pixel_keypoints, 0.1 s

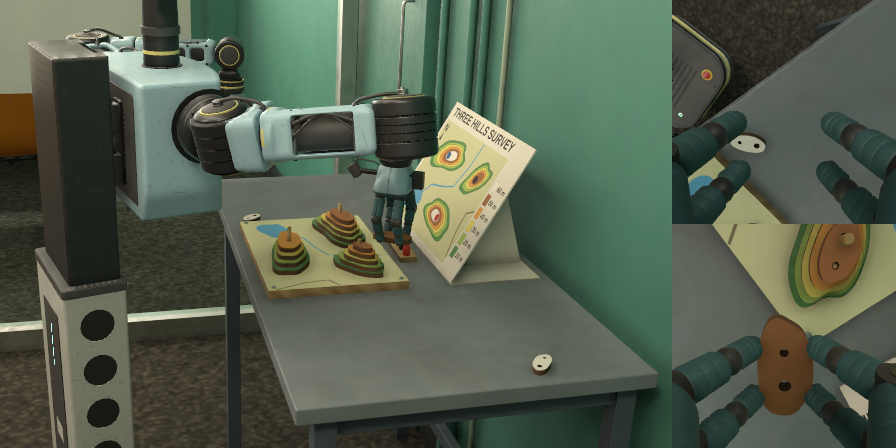R 106 17 1685, -2 94 34, 37 -31 88, 25, tips 19 -20 130, 19 21 131, -19 21 131, -19 -20 131. L -240 -172 2098, -3 94 34, 38 -30 87, 46, tips 19 31 131, 19 -31 131, -19 -31 131, -19 30 131. Base. Camera 1521, 3 -94 -34

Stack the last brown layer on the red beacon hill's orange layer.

R525412519518507524529500513t500526487i500460476m500460476r500539476 L395311500403381501388392499t500500500m500500500r500501500 B500500500
